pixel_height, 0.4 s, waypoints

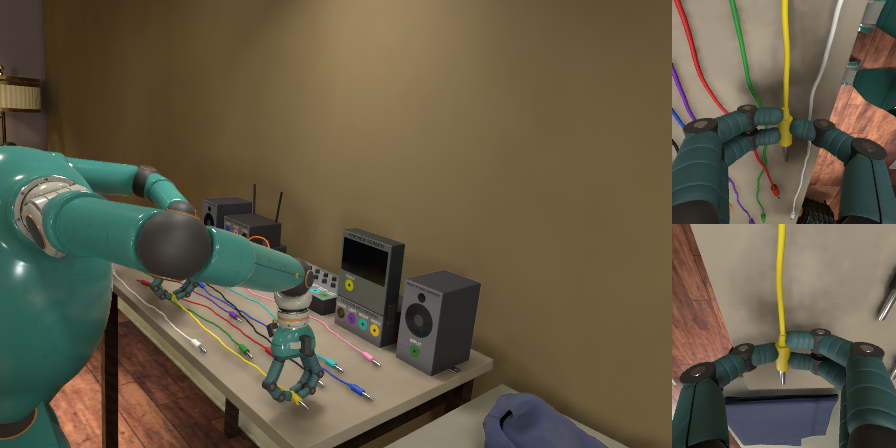R -33 534 856, 8 99 -10, 75 1 66, 5, tips 0 -13 129, 12 9 130, -12 10 130. L -384 517 1256, -9 99 11, -76 0 -65, 5, tips 0 13 130, 12 -9 130, -12 -10 132. Base. Camera 554, 2 22 98, 100 -9 0

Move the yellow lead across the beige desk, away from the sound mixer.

R292406005500500500495t500516490i500487492m500486491 L172307008500500500495t500483488i500511493m500516490 B500500500
